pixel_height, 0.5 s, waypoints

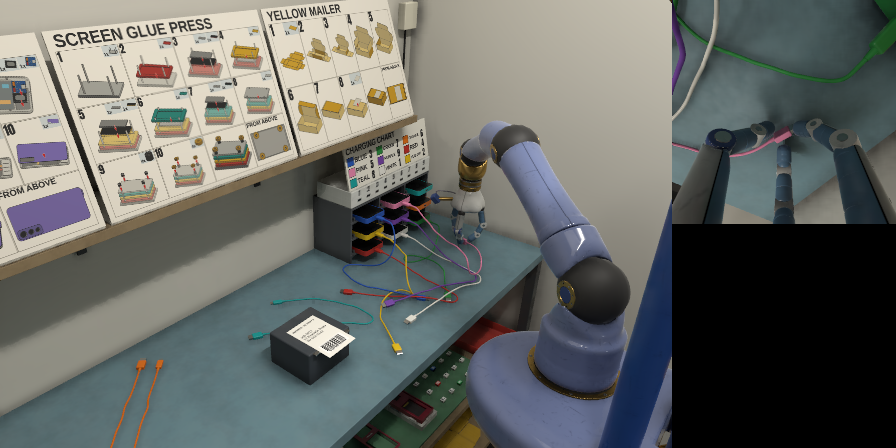R 360 735 1388, -1 100 1, 55 0 84, 25, tips 0 -21 147, 18 10 147, -18 11 147. Base. Camera 759, 0 45 89, 100 0 0

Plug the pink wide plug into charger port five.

R464238014500500500499t500500500i499500500m500500500 B500500500
